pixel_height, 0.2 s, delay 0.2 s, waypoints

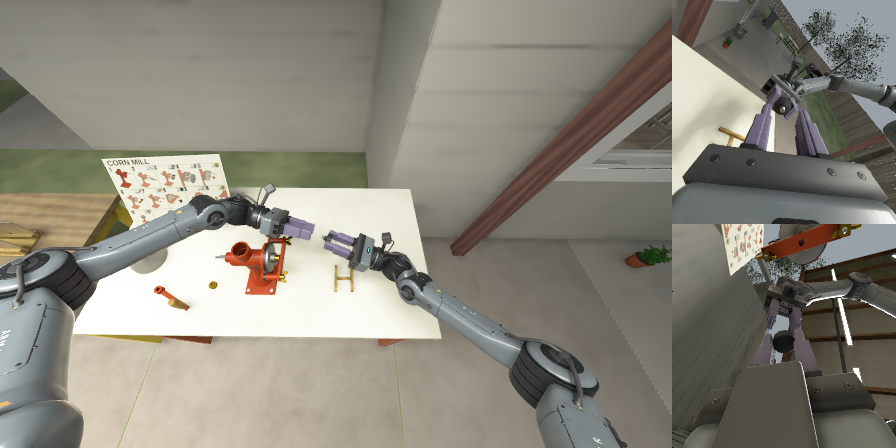R -16 567 299, -92 -26 28, -26 -12 -96, 29. L -78 548 318, 96 15 -23, -9 -59 -80, 35. Base. Camera 831, 0 85 53, 100 0 0

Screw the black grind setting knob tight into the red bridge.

R319247234512488486472 L301228286500500500500 B500500500
